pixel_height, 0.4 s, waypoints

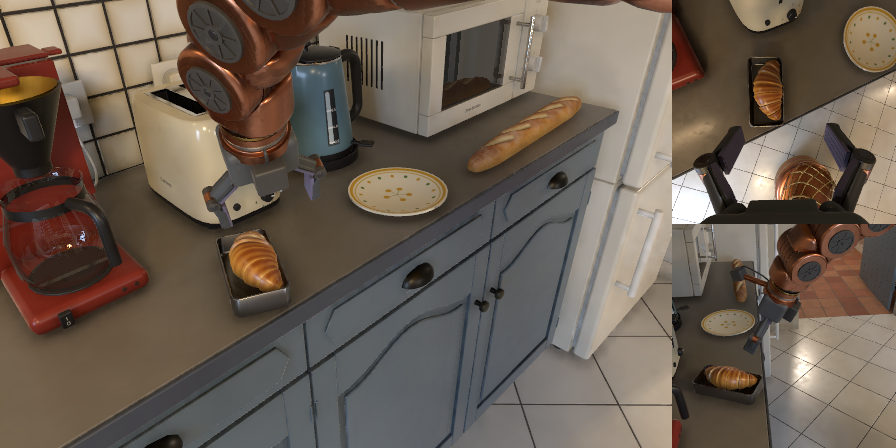R -91 299 529, -4 89 46, 94 -13 33, 96. Camera 457, -2 53 85, 100 4 0

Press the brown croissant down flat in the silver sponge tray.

R265207138500499500474
